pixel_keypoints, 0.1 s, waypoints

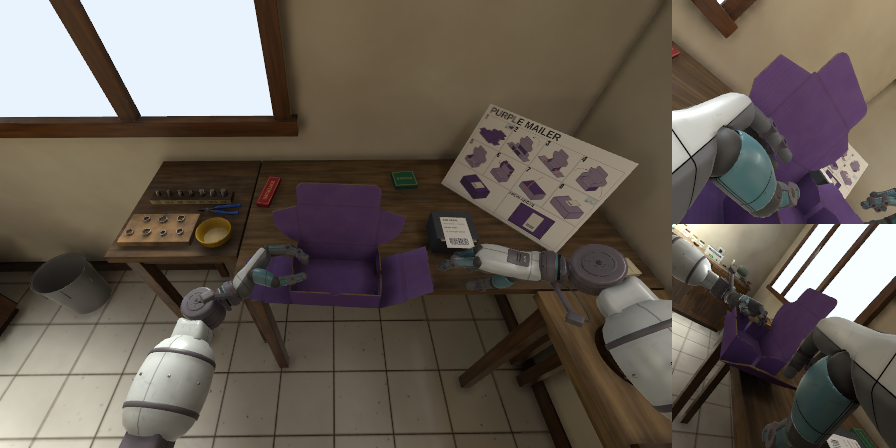R 299 125 714, -41 38 83, -82 -55 -15, 43, tips 21 13 153, 21 100 154, 8 54 93. L -91 111 758, 100 7 2, -5 85 -53, 27, tips 21 -34 153, 30 -82 154, 5 -81 154. Base. Head 0 49. Camera 728, 0 -66 -75

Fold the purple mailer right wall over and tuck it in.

R664566531632594528611572526t500500500i500501500m501500500 L418560507463580503465550508t494503501i500500501m499500500 B500500500 E499500
